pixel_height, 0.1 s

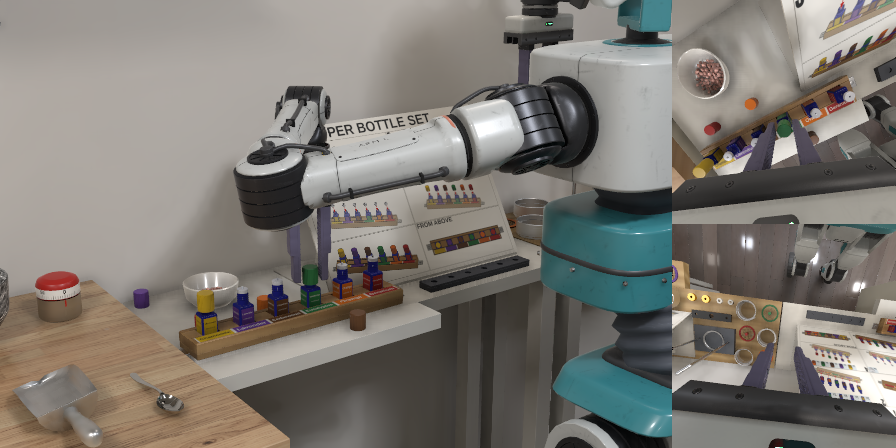R 363 292 1693, 0 100 0, -84 0 -55, 38. L -49 486 1351, 0 100 0, 97 0 25, 31. Base. Camera 554, -1 29 96, 100 2 0

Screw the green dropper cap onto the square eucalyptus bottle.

R535106261 L309271068500463500499 B500500500
